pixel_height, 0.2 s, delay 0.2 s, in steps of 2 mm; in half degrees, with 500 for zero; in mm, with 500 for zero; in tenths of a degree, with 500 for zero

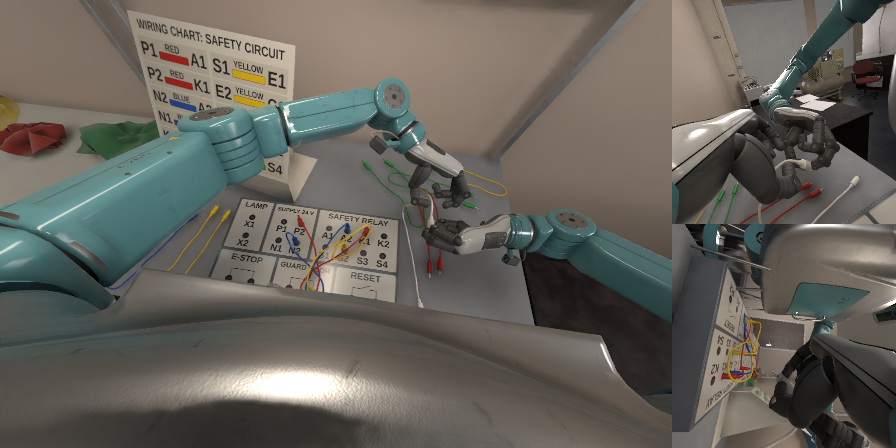R 191 429 205, -67 46 58, -74 -38 -56, 1, tips 18 34 106, 18 57 108, 7 44 63. L 203 397 230, 10 83 -55, -95 25 20, 11, tips 17 -29 106, 18 -65 108, 6 -44 74. Base. Camera 1426, 0 90 44, 100 0 0

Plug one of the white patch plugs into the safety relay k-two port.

R425225498500500500499t500507497i501493497m500500500 L431218506497496495499t500500500i499500500m500500499 B500500500
